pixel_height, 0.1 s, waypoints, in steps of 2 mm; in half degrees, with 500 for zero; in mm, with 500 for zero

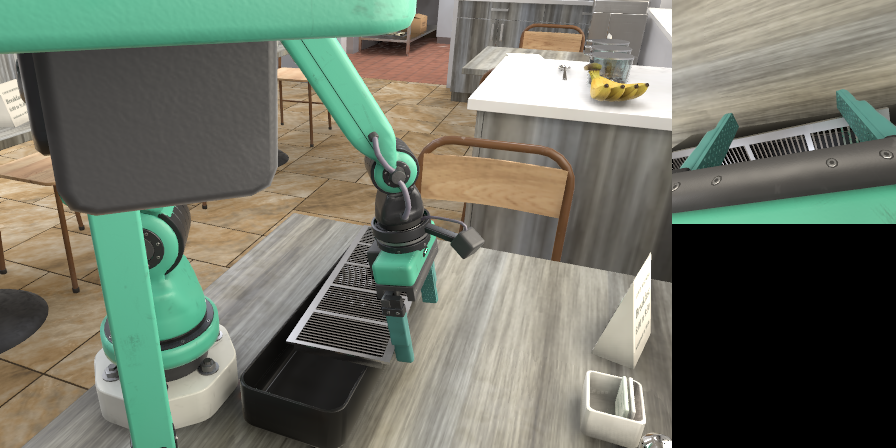R 109 433 613, 21 98 2, -38 10 -92, 110. Camera 1251, 0 43 90, 100 -1 0

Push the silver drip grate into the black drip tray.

R401316409499499500500
